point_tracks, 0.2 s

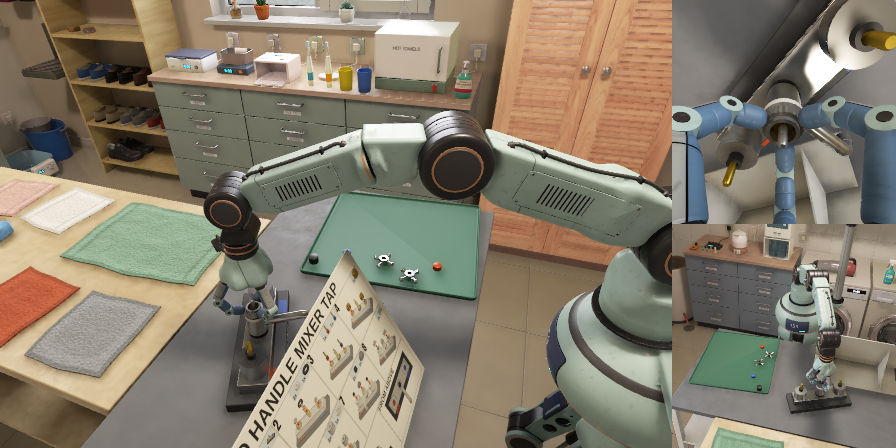R -158 166 852, 4 81 58, 97 -17 18, 32, tips 0 -25 132, 20 10 132, -20 13 132. Base. Camera 738, -5 -81 -59
0: (243.7, 261.8, 0.782)
1: (240.1, 311.9, 0.847)
2: (266.8, 306.3, 0.857)
3: (0.000, -0.025, 0.132)
4: (0.020, 0.010, 0.132)
5: (-0.020, 0.013, 0.132)
base: (0.000, 0.000, 0.000)

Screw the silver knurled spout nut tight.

0: (243.6, 262.1, 0.783)
1: (240.2, 317.1, 0.838)
2: (266.5, 302.0, 0.868)
3: (0.000, -0.029, 0.132)
4: (0.023, 0.013, 0.132)
5: (-0.023, 0.016, 0.132)
